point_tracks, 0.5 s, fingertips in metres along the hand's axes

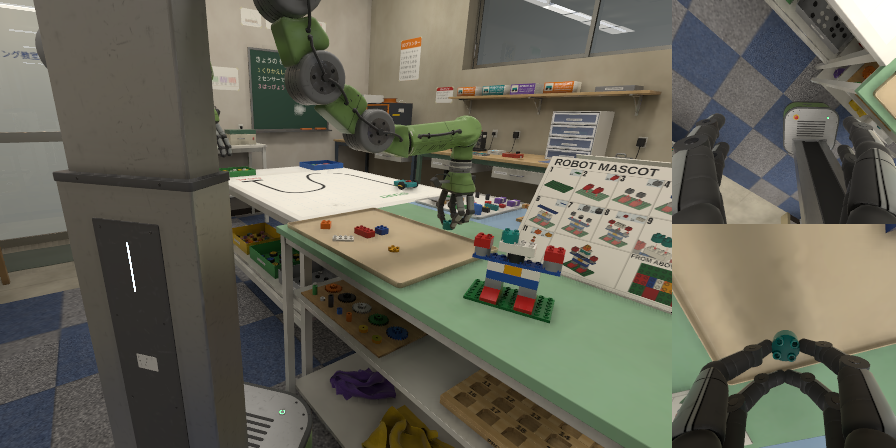R 347 -6 1039, -1 95 31, -34 -29 89, 25, tips 18 -18 146, 18 23 146, -18 6 141, -18 -5 141. L -427 -238 1166, -2 95 30, 96 9 -25, 126, tips 18 74 147, 18 -74 147, -18 -74 147, -18 74 147. Base. Camera 369, 1 -95 -30
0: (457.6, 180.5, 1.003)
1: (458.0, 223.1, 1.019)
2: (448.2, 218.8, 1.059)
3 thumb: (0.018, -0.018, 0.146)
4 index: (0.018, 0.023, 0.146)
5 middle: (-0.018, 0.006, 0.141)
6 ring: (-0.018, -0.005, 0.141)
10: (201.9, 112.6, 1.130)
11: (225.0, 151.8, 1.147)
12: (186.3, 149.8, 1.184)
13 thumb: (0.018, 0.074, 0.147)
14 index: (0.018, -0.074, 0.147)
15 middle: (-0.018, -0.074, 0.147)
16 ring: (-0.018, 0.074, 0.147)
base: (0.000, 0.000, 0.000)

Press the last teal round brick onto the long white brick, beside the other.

0: (483.0, 161.1, 0.864)
1: (478.8, 210.1, 0.886)
2: (473.5, 207.0, 0.915)
3 thumb: (0.018, 0.006, 0.135)
4 index: (0.018, -0.014, 0.128)
5 middle: (-0.018, -0.012, 0.131)
6 ring: (-0.018, 0.013, 0.131)
10: (201.7, 112.5, 1.129)
11: (224.9, 151.7, 1.147)
12: (186.2, 149.8, 1.183)
